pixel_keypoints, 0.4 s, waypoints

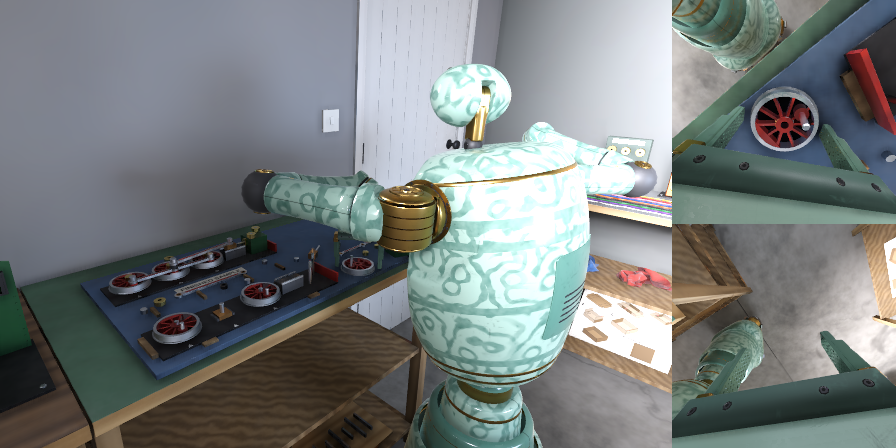R 618 -72 1347, -1 93 36, 88 -16 45, 98. L 61 105 1136, -2 94 33, -99 -5 9, 105. Base. Camera 508, 1 -94 -33

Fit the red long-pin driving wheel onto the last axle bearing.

R695412500 L523494500505555498538557501 B500500500
